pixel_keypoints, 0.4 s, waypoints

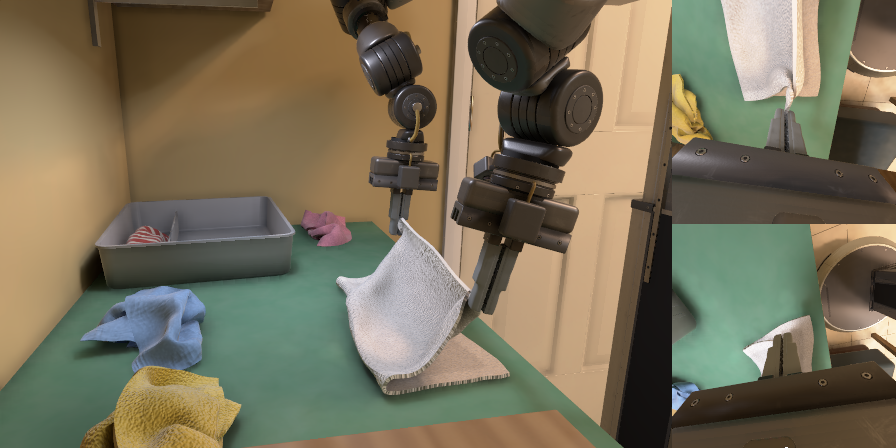R 108 7 863, -9 97 22, 99 6 13, 2. L 157 81 521, -26 95 18, 96 26 -3, 2. Base. Camera 301, 0 -97 -24

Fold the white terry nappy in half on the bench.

R579432517569531520577532516 L697500531669656530654650530 B500500500
